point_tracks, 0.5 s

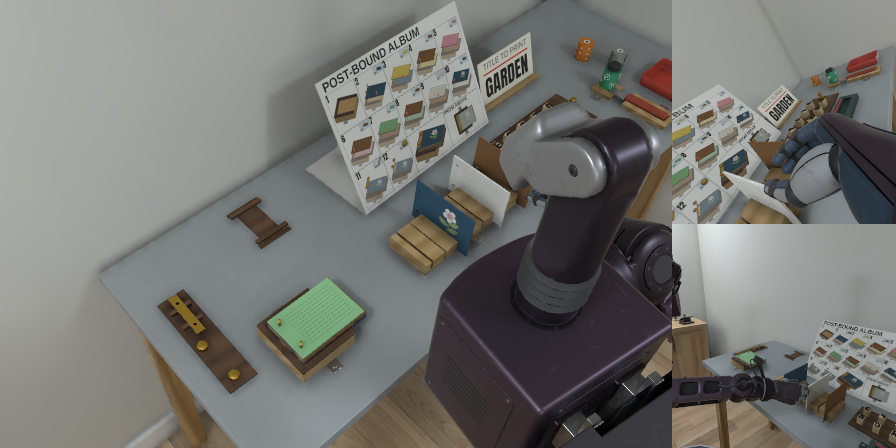R 378 -59 1290, -79 -20 58, 56 -63 55, 15, tips 13 26 105, 18 53 105, 3 53 105, -11 53 102, -23 55 92. Base. Camera 1895, 0 -64 -77
0: (598.1, 203.7, 1.220)
1: (530.3, 197.7, 1.280)
2: (537.5, 186.7, 1.299)
3: (0.013, 0.026, 0.105)
4: (0.018, 0.053, 0.105)
5: (0.003, 0.053, 0.105)
6: (-0.011, 0.053, 0.102)
7: (-0.023, 0.055, 0.092)
base: (0.000, 0.000, 0.000)

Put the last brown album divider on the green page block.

0: (601.1, 192.4, 1.260)
1: (541.1, 183.2, 1.342)
2: (551.6, 174.7, 1.357)
7: (-0.024, 0.055, 0.092)
